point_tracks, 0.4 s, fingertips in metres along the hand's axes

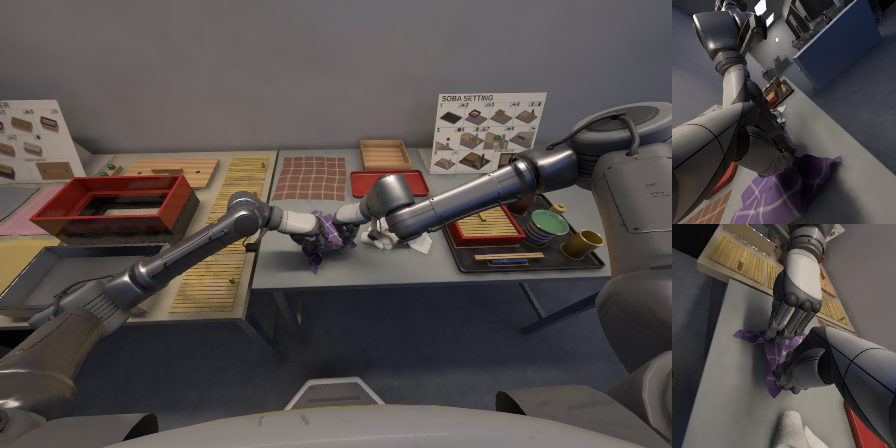R 39 48 685, 12 64 76, -88 -28 37, 0, tips 19 51 134, 28 57 136, 6 49 132, -11 51 131. L -54 64 687, 30 54 79, -95 21 22, 0, tips 18 -46 134, 24 -58 136, 7 -57 137, -11 -51 132. Base. Head -3 50. Camera 1450, 0 -64 -77
0: (345.0, 211.7, 0.594)
1: (351.5, 240.2, 0.682)
2: (345.3, 238.1, 0.689)
3 thumb: (0.019, 0.051, 0.134)
4 index: (0.028, 0.057, 0.136)
5 middle: (0.006, 0.049, 0.132)
6 ring: (-0.011, 0.051, 0.131)
10: (299.5, 222.9, 0.592)
11: (313.5, 245.4, 0.689)
12: (319.8, 244.1, 0.685)
13 thumb: (0.018, -0.046, 0.134)
14 index: (0.024, -0.058, 0.136)
15 middle: (0.007, -0.057, 0.137)
16 ring: (-0.011, -0.051, 0.132)
base: (0.000, 0.000, 0.000)
head: (-0.051, 0.873)

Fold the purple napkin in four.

0: (348.9, 213.6, 0.598)
1: (354.9, 241.8, 0.686)
2: (348.8, 239.7, 0.693)
3 thumb: (0.023, 0.082, 0.120)
4 index: (0.020, 0.035, 0.127)
5 middle: (0.005, 0.045, 0.131)
10: (302.9, 225.2, 0.598)
11: (316.4, 247.1, 0.695)
12: (322.7, 245.8, 0.690)
13 thumb: (0.021, -0.074, 0.120)
14 index: (0.021, -0.040, 0.127)
15 middle: (0.005, -0.046, 0.131)
head: (-0.050, 0.873)
